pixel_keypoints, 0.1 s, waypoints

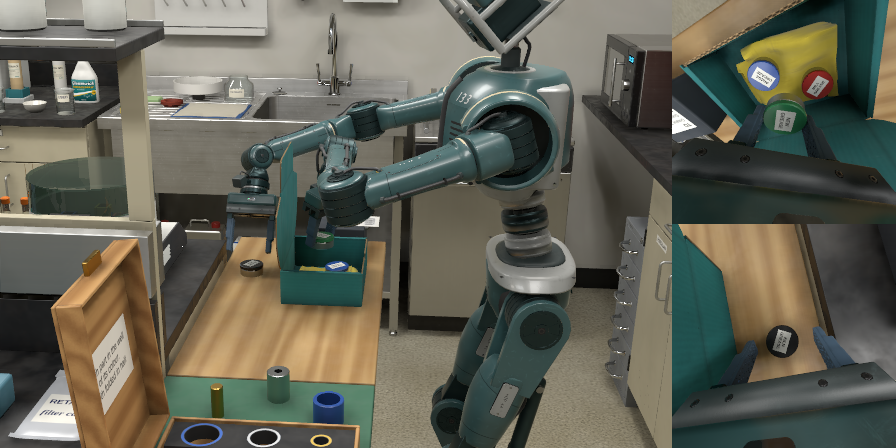R -197 52 1979, -7 98 -19, -99 -5 9, 78. L -34 29 1903, -20 86 47, -64 25 -73, 52. Base. Camera 760, 1 -94 -33

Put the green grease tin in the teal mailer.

R417456500 L487478525468554527485542522 B500500500
